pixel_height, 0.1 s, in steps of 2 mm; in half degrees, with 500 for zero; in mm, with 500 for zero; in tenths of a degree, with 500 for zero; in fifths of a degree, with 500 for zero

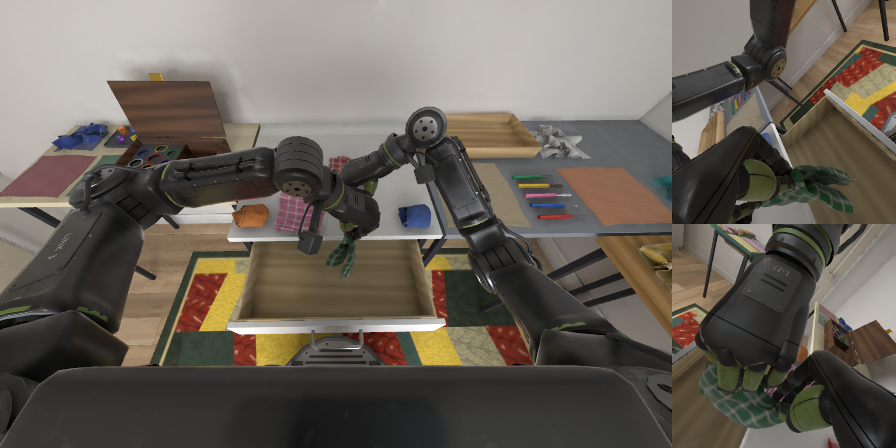R 41 413 340, -8 99 -7, -100 -8 0, 0, tips 16 38 124, 21 52 126, 4 52 124, -12 47 122, -28 49 109. L 37 412 259, -8 98 16, -100 -8 -2, 0, tips 13 -39 126, 19 -52 126, 3 -52 127, -13 -47 122, -28 -49 109. Base. Head 0 55. Camera 1362, 0 82 57, 100 0 0

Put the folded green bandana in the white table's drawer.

R348217470500500503500t501518493i499488495m500498499r500500500l500500500 L348247470499500504500t504475491i500515494m501509496r500500500 B500500500 E499500
